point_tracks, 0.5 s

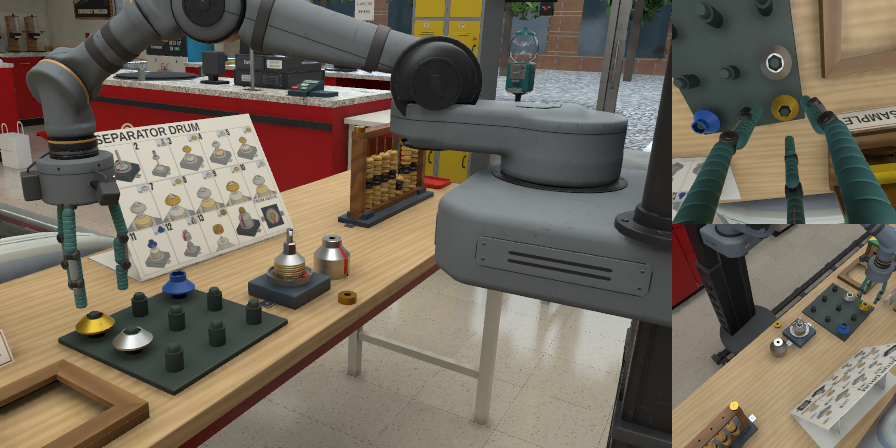R -363 93 898, 0 95 30, -1 30 -95, 69. Base. Camera 1263, 2 -95 -31
0: (81.2, 208.2, 0.862)
1: (103.0, 274.1, 0.941)
2: (79.3, 298.2, 0.856)
base: (0.000, 0.000, 0.000)

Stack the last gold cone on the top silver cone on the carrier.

0: (81.7, 219.1, 0.868)
1: (102.3, 283.7, 0.947)
2: (78.5, 308.5, 0.862)
